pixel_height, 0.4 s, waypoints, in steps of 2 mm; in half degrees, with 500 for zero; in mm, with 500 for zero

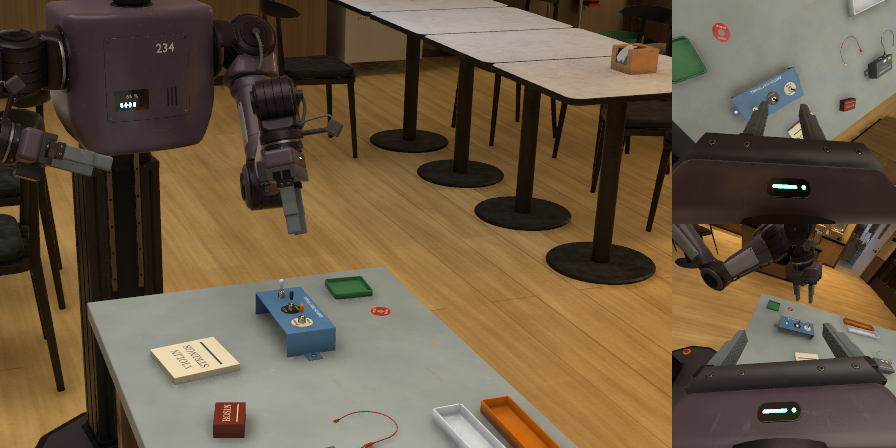R -362 509 1652, 88 34 32, 43 -34 -84, 110. L -49 612 1678, 19 90 -39, -15 -36 -92, 44. Camera 1606, 1 34 94, 100 -2 0

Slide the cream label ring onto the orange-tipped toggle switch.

R093165548500500500500 L296226497
